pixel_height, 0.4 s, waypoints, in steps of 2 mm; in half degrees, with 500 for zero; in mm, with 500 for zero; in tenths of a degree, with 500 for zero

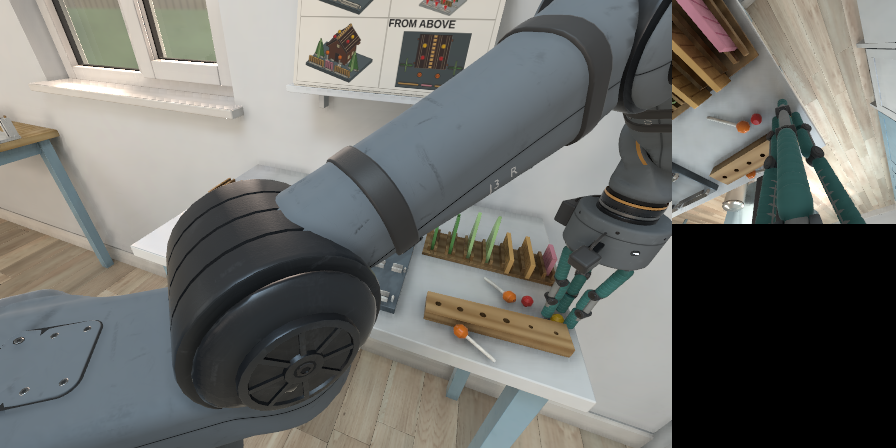R 385 405 340, 0 100 0, 98 0 -20, 22. Base. Camera 1248, 1 56 83, 100 -1 0

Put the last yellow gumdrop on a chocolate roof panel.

R557297435499500497497 B500500500
